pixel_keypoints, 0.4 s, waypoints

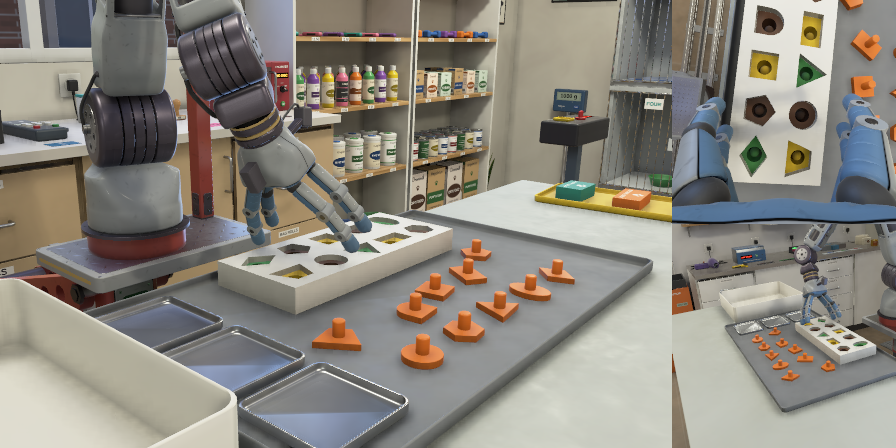R -36 7 865, 34 75 57, 83 5 -56, 126, tips 18 -74 147, 18 74 147, -18 74 147, -18 -74 147. Base. Camera 318, 1 -96 -27

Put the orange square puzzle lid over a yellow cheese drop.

R441397496441505489518512504t500515499i500484499m500485499r500515499 B500500500
